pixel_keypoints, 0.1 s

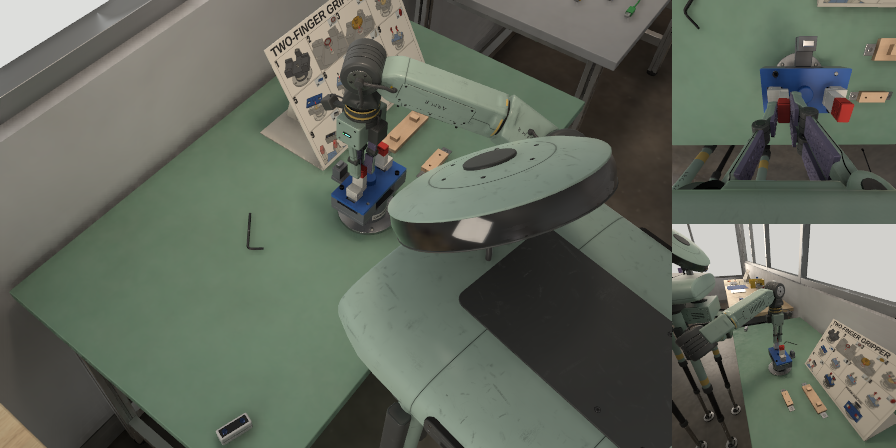R 46 -111 1324, 0 59 80, 62 -63 46, 14. Base. Camera 1173, 0 -60 -80

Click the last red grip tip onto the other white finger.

R524345499515423497530400502 B500500500
